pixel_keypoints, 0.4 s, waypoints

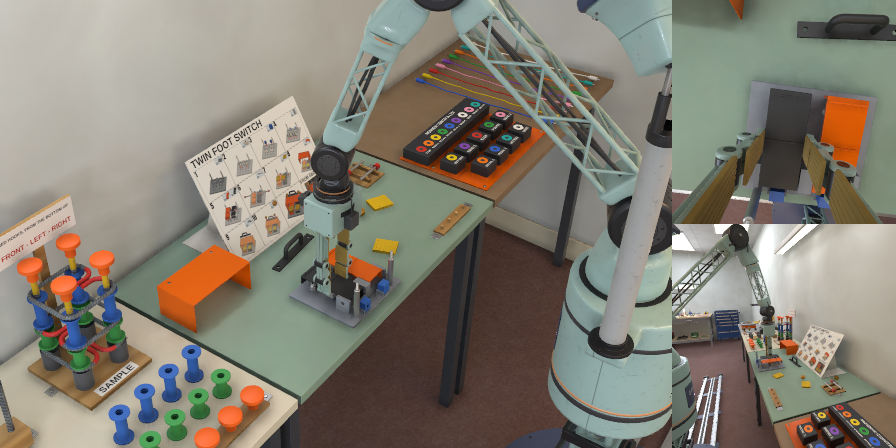R -7 125 2164, 0 81 59, 59 -47 66, 57. Base. Camera 1443, 1 -81 -59

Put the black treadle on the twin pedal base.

R496517500485592498507563502 B500500500
